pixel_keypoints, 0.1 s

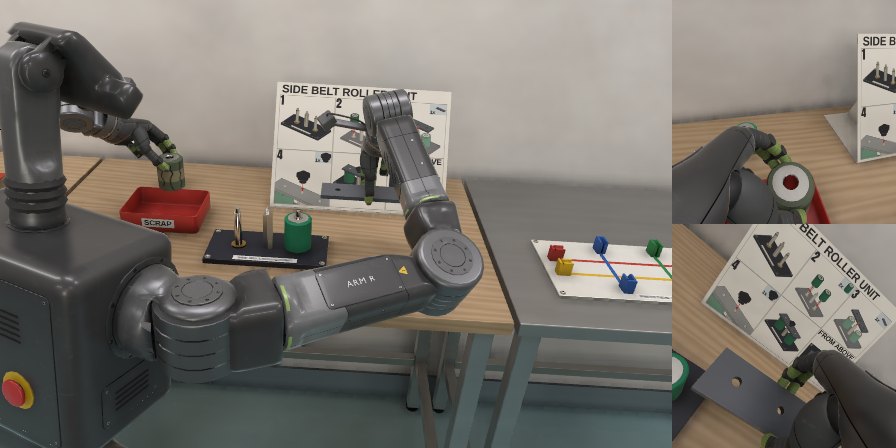R 65 -67 1119, -5 87 49, 4 -49 87, 51, tips 15 14 124, 23 80 125, 7 80 125, -10 43 56, -22 42 51. L -365 -139 1214, 58 70 42, 4 49 -87, 48, tips 15 -15 124, 23 -78 125, 6 -78 125, -10 -43 56, -22 -42 50. Base. Camera 643, 5 -87 -49

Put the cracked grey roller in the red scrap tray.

R536362499532457505531439494t501515498i499492499m500492498r500499500l500500500 L285343510323412517328398506t503469492i499516497m500514496r500500500l501501501 B500500500
